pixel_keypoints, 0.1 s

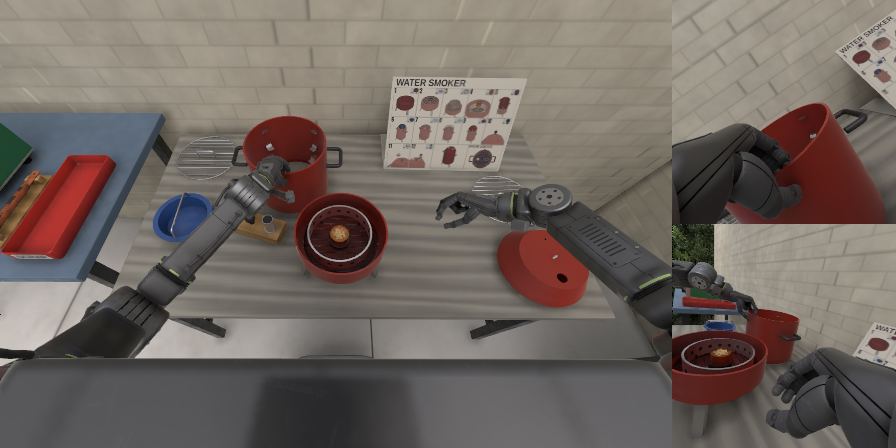R 263 -9 652, -55 56 62, -56 -79 23, 14, tips 13 26 105, 20 52 105, 5 53 105, -8 34 56, -18 33 50. L -139 -130 736, 18 12 98, 0 99 -13, 11, tips 13 -26 103, 20 -50 105, 5 -48 105, -8 -35 49, -19 -35 43. Base. Head 0 59. Camera 755, 0 -51 -86

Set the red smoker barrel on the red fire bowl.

R651445500t500499500i500500500r500500499l500500500 L430405500449438499449418501t499501501i500497500m500495500r500501504l501502503 B500500500 E499500
